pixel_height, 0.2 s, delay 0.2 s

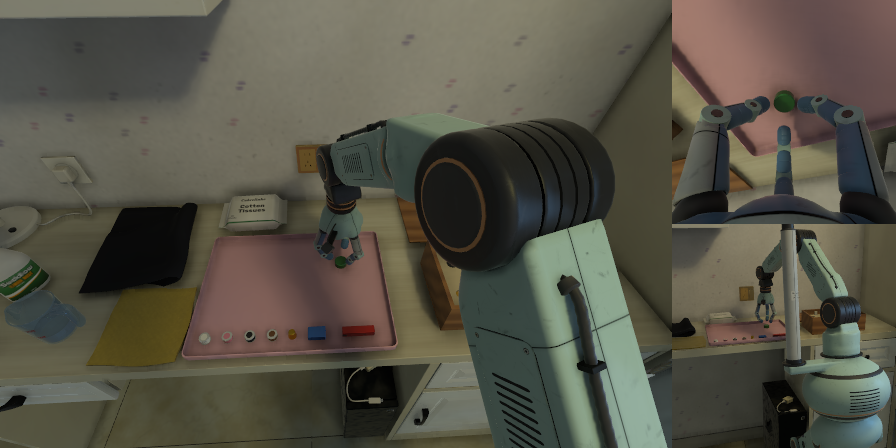R 12 569 460, 1 100 -1, -67 2 74, 38, tips 0 -27 147, 23 13 146, -24 14 147. Base. Head -3 46. Camera 617, 0 72 70, 100 0 0

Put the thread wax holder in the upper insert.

R340254039501499501501t500500500i500500500m500500499 B500500500
